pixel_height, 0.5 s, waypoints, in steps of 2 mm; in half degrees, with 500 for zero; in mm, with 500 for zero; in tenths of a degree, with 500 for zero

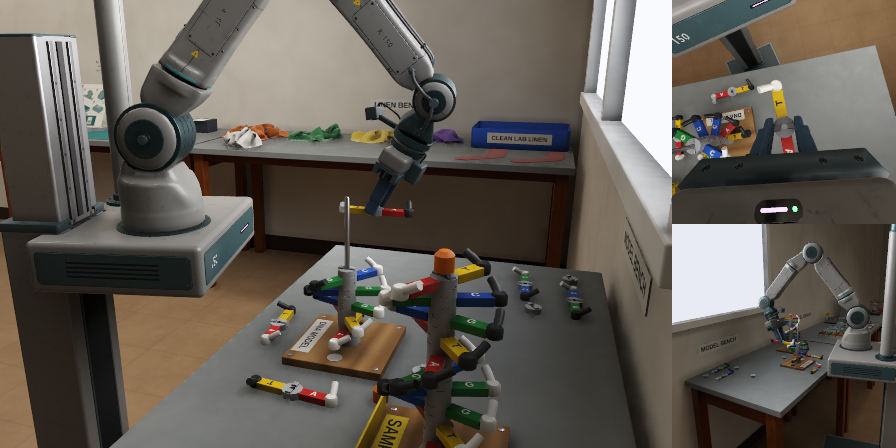R 71 275 1065, -42 89 20, 44 0 90, 28. Base. Camera 1253, 0 28 96, 100 1 0

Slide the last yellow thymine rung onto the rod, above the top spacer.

R370184519501582500472
